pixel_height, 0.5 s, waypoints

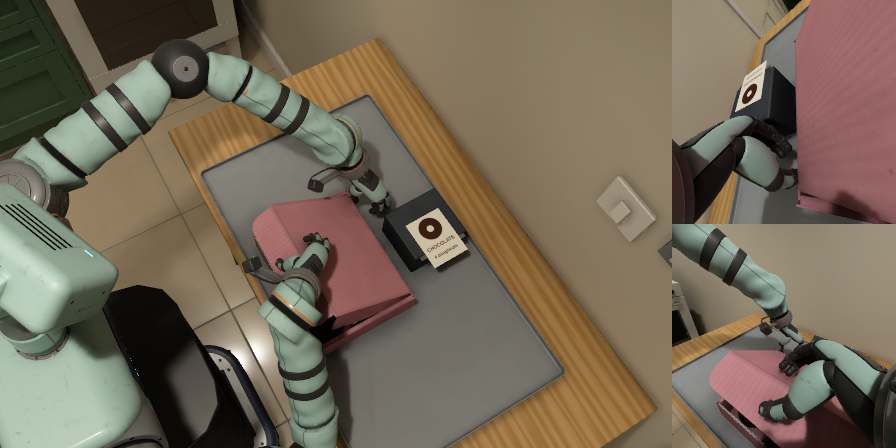R -56 1009 406, -40 80 45, 77 4 64, 48, tips 13 9 105, 18 70 105, 3 70 105. L 73 1142 564, -13 99 9, -91 -16 39, 25, tips 12 -21 104, 17 -58 105, 4 -58 105. Base. Camera 1192, 1 91 41, 100 -1 0

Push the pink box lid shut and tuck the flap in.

R294254176506501493499t500499500m500499500 L363203049500500500501t502501500i500500500m500500500 B500500500
